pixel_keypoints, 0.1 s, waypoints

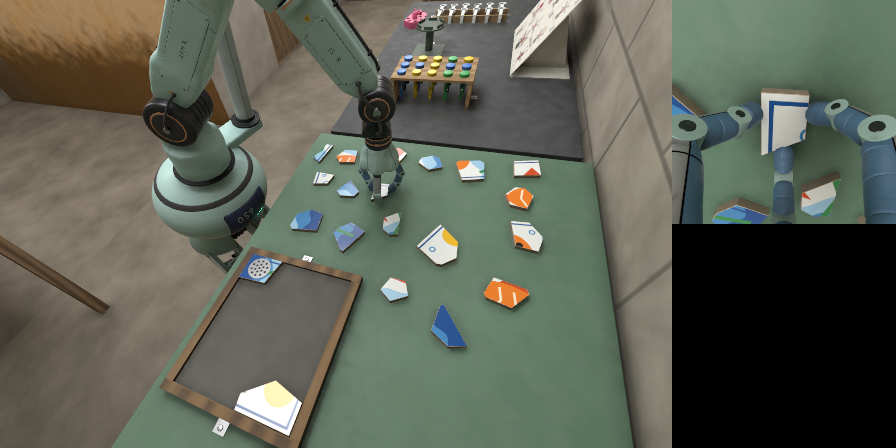R 116 -86 818, 14 63 76, 73 46 -52, 39, tips 0 -27 146, 24 14 146, -23 13 146. Base. Camera 596, -14 -64 -76

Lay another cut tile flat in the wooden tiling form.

R541389488536440484549451492t500509497i490493496m510495496 B500500500
